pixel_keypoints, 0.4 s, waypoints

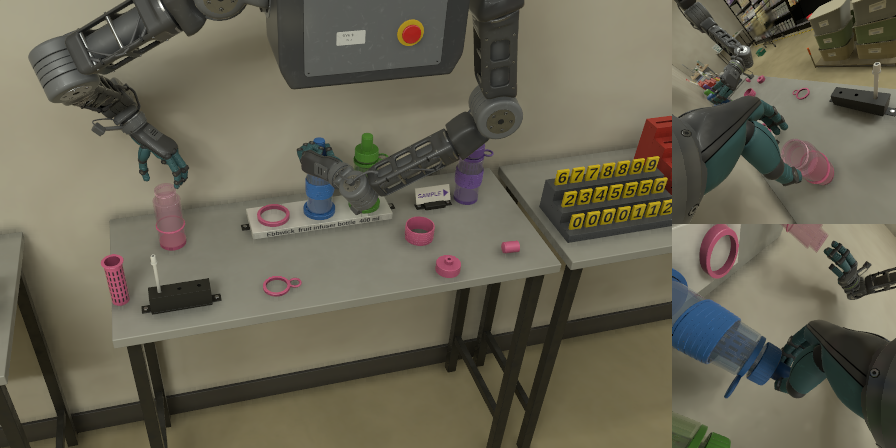R -43 -191 1845, 4 -62 78, -100 -6 1, 23, tips 12 27 124, 24 65 126, 9 65 126, -10 43 55. L -418 -108 1766, -1 79 62, -97 -17 20, 68, tips 15 -4 125, 24 -87 125, 6 -88 126, -10 -40 66. Base. Camera 1213, 1 -79 -62

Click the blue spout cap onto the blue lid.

R479427501494388501469386501t502488499i499514499m501512499r500498504 L322387513314445512345453513t500497500i500504500m500504499r500500500 B500500500
